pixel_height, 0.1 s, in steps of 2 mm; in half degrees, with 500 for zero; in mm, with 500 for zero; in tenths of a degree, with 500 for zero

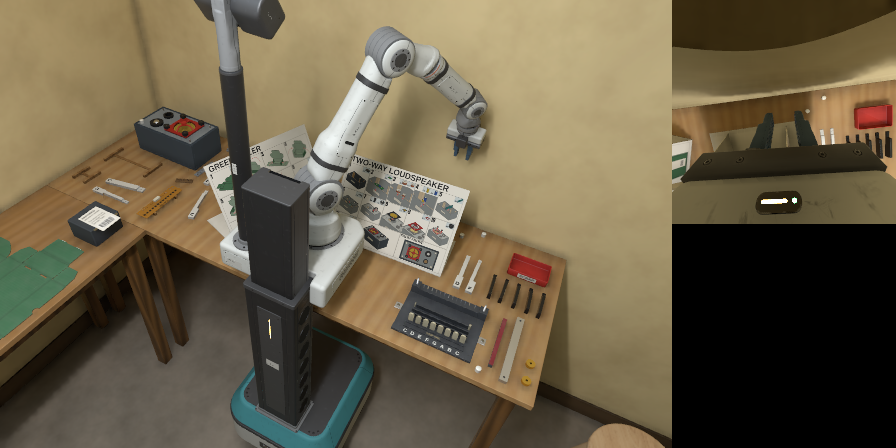R 462 901 1332, 14 96 25, 86 1 -50, 30. Base. Camera 2012, 3 68 73, 100 -5 0

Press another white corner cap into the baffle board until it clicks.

R461153556 B500500500
